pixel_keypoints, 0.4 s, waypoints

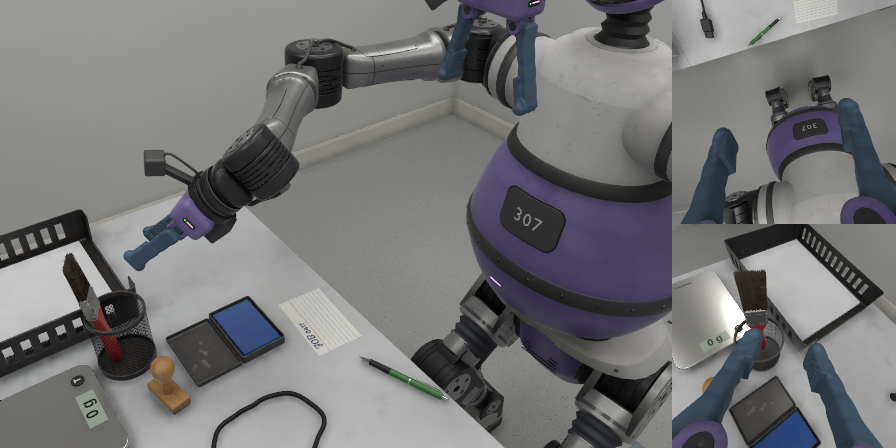R -249 28 817, -77 48 42, 15 -51 85, 44. L 172 -160 710, -1 80 60, -59 -48 64, 100. Camera 697, 1 -80 -60

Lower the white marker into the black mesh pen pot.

R376421569320495602352471590
